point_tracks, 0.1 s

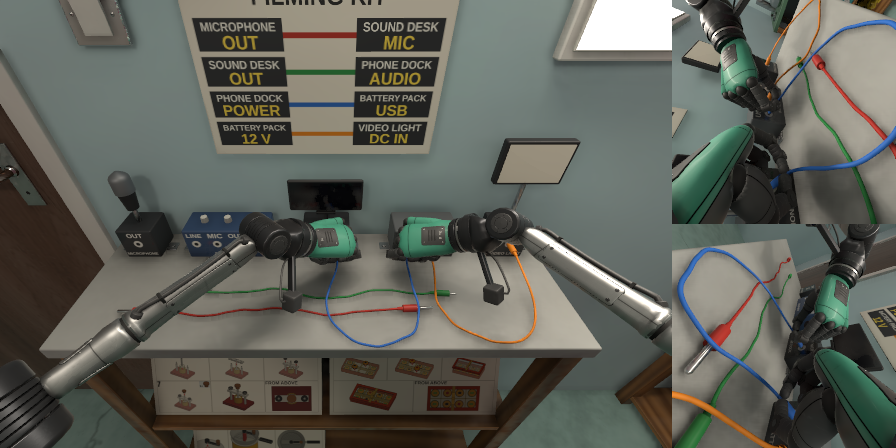R 140 68 658, -11 31 94, -99 -11 -8, 0, tips 19 36 107, 20 52 108, 7 45 63, -10 43 56, -21 42 51. L 3 70 656, 2 32 95, -97 22 -6, 0, tips 18 -38 106, 21 -52 108, 6 -45 63, -10 -43 56, -22 -41 51. Base. Head 0 34. Camera 498, 0 -78 -63
0: (424.8, 241.0, 0.545)
1: (407.6, 256.6, 0.659)
2: (398.2, 255.6, 0.657)
3: (0.019, 0.036, 0.107)
4: (0.020, 0.052, 0.108)
5: (0.007, 0.045, 0.063)
6: (-0.010, 0.043, 0.056)
7: (-0.021, 0.042, 0.051)
10: (335.6, 241.5, 0.542)
11: (331.8, 258.2, 0.655)
12: (341.2, 256.0, 0.656)
13: (0.018, -0.038, 0.106)
14: (0.021, -0.052, 0.108)
15: (0.006, -0.045, 0.063)
16: (-0.010, -0.043, 0.056)
17: (-0.022, -0.041, 0.051)
base: (0.000, 0.000, 0.000)
head: (0.001, 0.593)

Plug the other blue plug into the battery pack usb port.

0: (424.4, 236.3, 0.551)
1: (407.4, 252.2, 0.665)
2: (398.1, 251.2, 0.663)
3: (0.019, 0.049, 0.099)
4: (0.022, 0.040, 0.100)
7: (-0.022, 0.042, 0.052)
10: (335.0, 237.9, 0.549)
11: (331.3, 254.9, 0.662)
12: (340.7, 252.7, 0.663)
13: (0.019, -0.051, 0.099)
14: (0.021, -0.041, 0.101)
17: (-0.021, -0.041, 0.052)
head: (0.001, 0.591)
